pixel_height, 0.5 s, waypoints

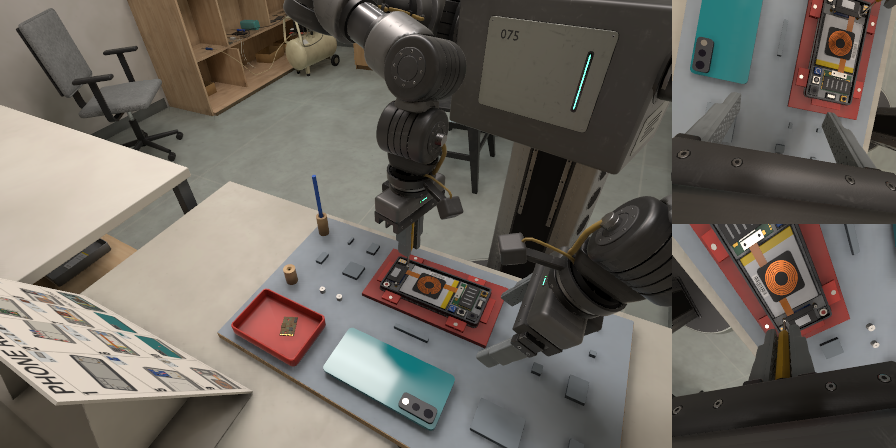R 75 465 472, 0 100 0, -74 0 -67, 13. L 169 451 297, -38 88 27, 55 -1 84, 94. Camera 552, -7 65 76, 99 10 0

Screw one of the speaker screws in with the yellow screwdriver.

R407243089501605500487 L500325101
